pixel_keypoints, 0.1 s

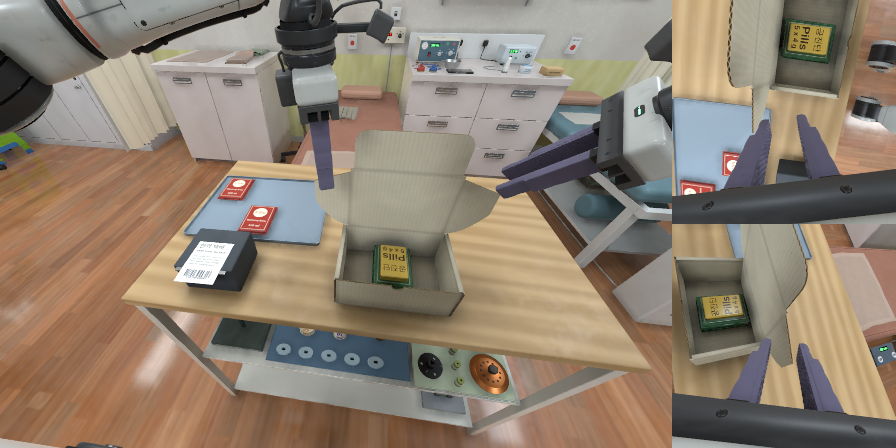R 285 -71 407, -40 24 88, 50 -75 43, 34. L -19 -85 423, 7 68 73, 15 72 -68, 34. Base. Head 11 43. Camera 1268, 0 -73 -68

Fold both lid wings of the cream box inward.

R757353523666446508668413515 L484302552489425535490399535 B500500500 E499500
